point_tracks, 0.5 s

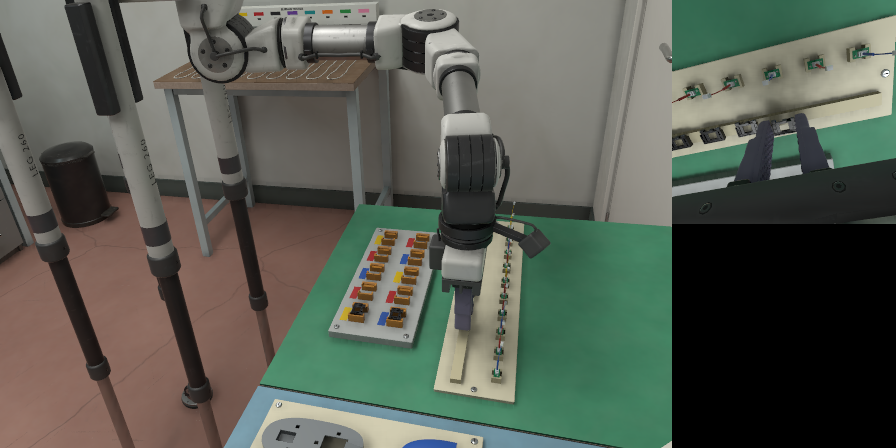R 175 122 785, 9 86 50, -29 50 -82, 23. Base. Camera 1346, -8 -86 -50
0: (465.5, 237.2, 0.726)
1: (464.9, 302.4, 0.803)
2: (461.4, 322.3, 0.767)
base: (0.000, 0.000, 0.000)

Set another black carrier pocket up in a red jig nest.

0: (397.4, 210.4, 0.771)
1: (402.7, 275.2, 0.847)
2: (397.2, 291.2, 0.815)
